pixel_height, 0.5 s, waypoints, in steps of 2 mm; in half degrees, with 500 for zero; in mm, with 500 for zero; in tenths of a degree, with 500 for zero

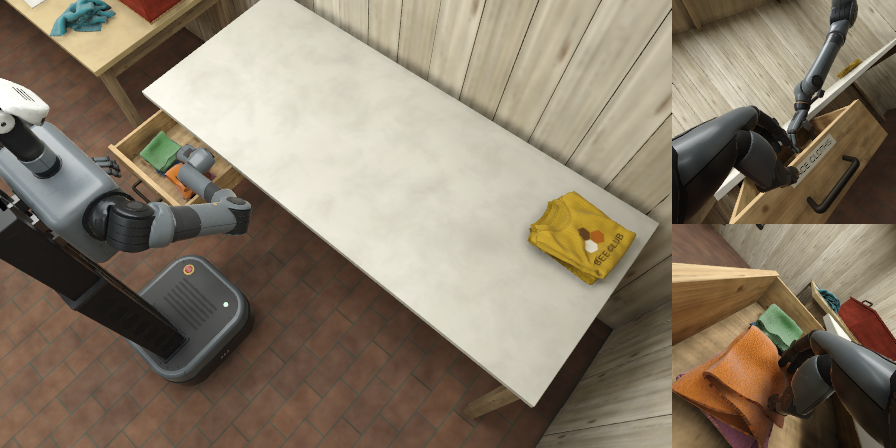R -591 1509 986, -4 98 20, -75 -16 64, 43, tips 17 17 123, 26 77 125, 6 77 125, -15 77 121. L -825 1419 889, 62 75 24, -70 67 -26, 32, tips 17 -22 123, 26 -70 125, 6 -71 125, -15 -71 121. Base. Camera 2230, -4 90 44, 100 4 0

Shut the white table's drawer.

R188159380500500500502t500498500i500501500m500501500r500501500 Lt500501500i500500500m500500500r500500500 B500500500
